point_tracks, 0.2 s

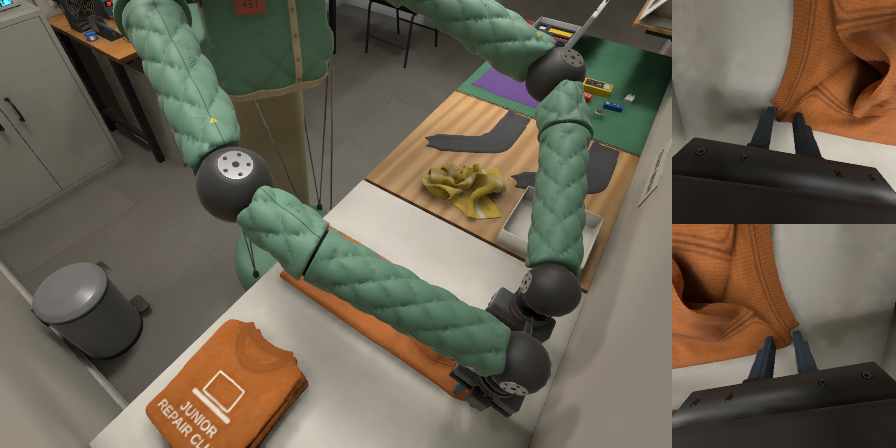R 251 327 731, -8 59 80, 79 53 -31, 25. L 343 233 809, -8 59 80, -79 -53 31, 26. Base. Camera 1586, 0 -64 -77
0: (491.9, 377.1, 0.635)
1: (455.5, 385.9, 0.738)
2: (476.8, 401.7, 0.724)
10: (524.1, 310.4, 0.712)
11: (486.8, 326.5, 0.816)
12: (507.1, 340.1, 0.802)
base: (0.000, 0.000, 0.000)

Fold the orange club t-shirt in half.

0: (489.4, 376.0, 0.638)
1: (455.7, 386.6, 0.740)
2: (472.3, 399.0, 0.729)
10: (521.6, 309.5, 0.714)
11: (486.9, 327.1, 0.816)
12: (502.7, 337.8, 0.805)
